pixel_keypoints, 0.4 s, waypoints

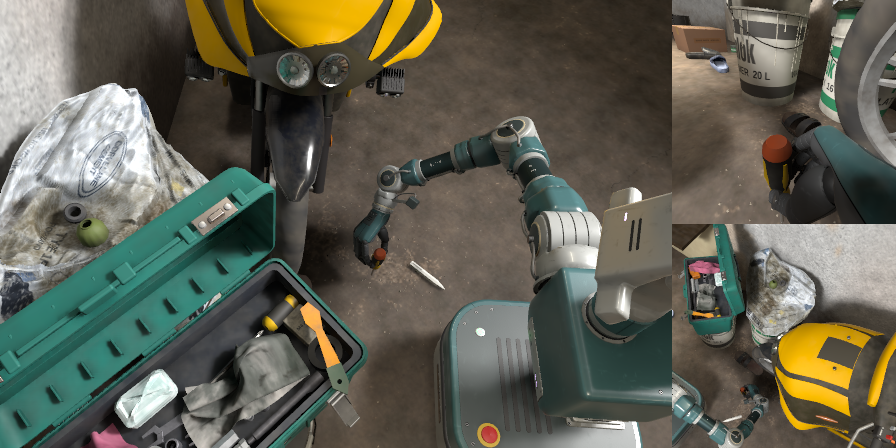R 110 97 1353, 20 85 48, -84 40 -36, 21, tips 15 29 124, 21 67 126, 3 63 125, -12 60 122, -28 62 110. Camera 1361, 0 -50 -86

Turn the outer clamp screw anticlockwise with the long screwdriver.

R532497505542551503535556507t504530488i499478492m501491496r500500500l500500500
